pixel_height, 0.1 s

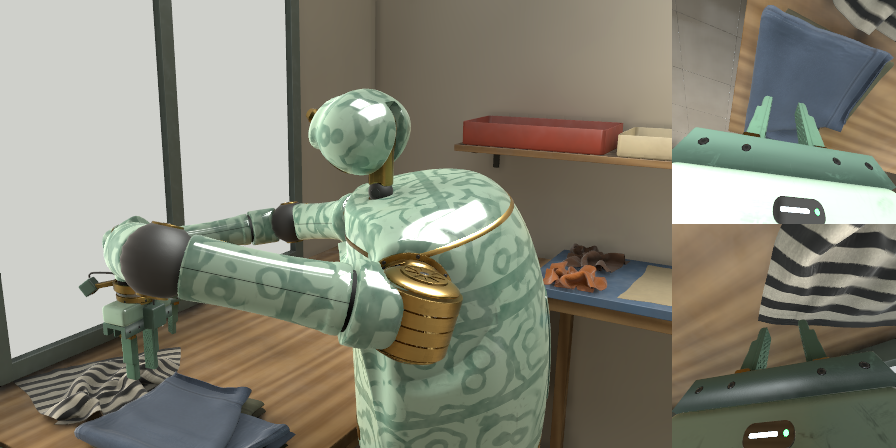R -396 631 1503, -7 99 8, -74 0 -67, 40. L -322 518 1084, 0 100 0, 45 0 89, 33. Base. Camera 685, 0 25 97, 100 1 0

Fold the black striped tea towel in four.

R162330053499503500500 L141365168 B500500500
